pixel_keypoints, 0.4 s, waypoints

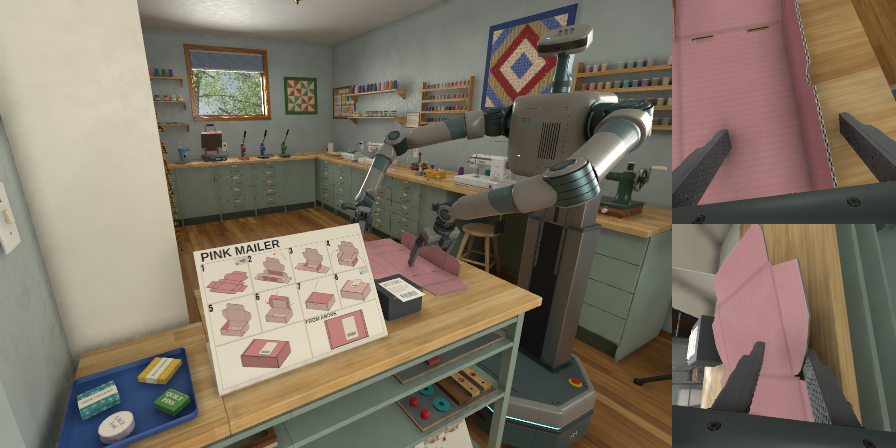R 87 92 1346, -15 75 -64, -11 64 76, 45. L 343 134 1287, -13 69 71, 94 -15 31, 126. Base. Camera 544, -1 -95 -30

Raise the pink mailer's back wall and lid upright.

R531497502536518497529531480 L599523501606548502570561500 B500500500
